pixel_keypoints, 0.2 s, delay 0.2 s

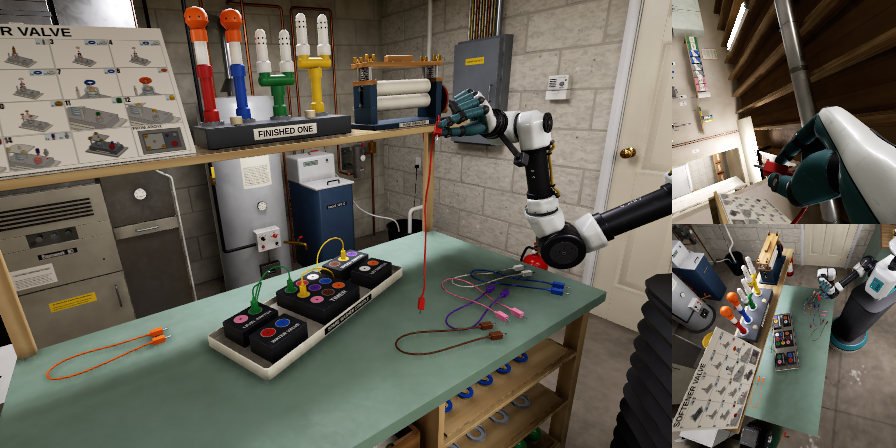R 216 -195 763, -94 32 -14, -1 -44 -90, 2, tips 15 33 125, 16 56 126, 6 45 63, -10 43 56, -22 42 51. Base. Camera 547, -6 -94 -32

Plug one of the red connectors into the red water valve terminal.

R659329500605359496607350503t501517494i503483493m500499501r500500500l500500500 B502501501
